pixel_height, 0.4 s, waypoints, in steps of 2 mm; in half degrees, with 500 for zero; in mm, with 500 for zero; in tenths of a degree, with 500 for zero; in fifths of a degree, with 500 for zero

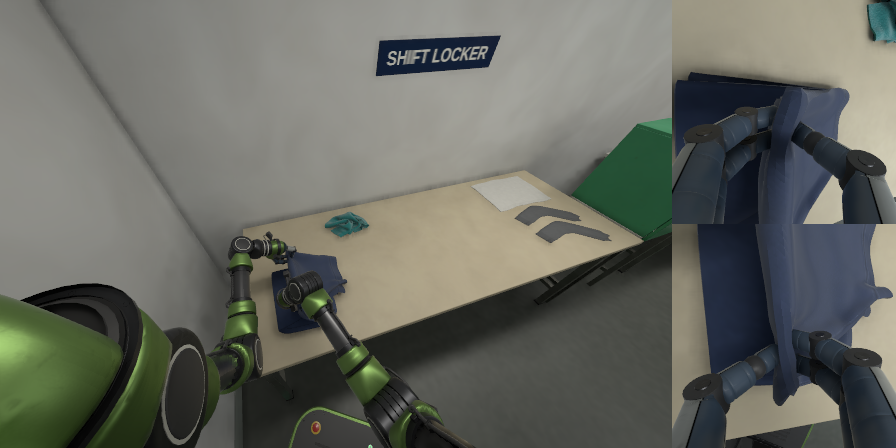R -140 782 393, 5 90 43, 94 -19 30, 2, tips 0 -9 142, 12 10 146, -12 10 145. L -200 782 578, 30 89 35, 87 -40 28, 4, tips 0 10 142, 12 -11 145, -12 -11 145. Base. Head 15 45. Camera 1736, 0 71 71, 100 0 0

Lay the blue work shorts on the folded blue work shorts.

R287306452501500494498t500518490i500483492m500484492 L280265451503499490496t500480490i500516493m500516493 B500500500 E499500
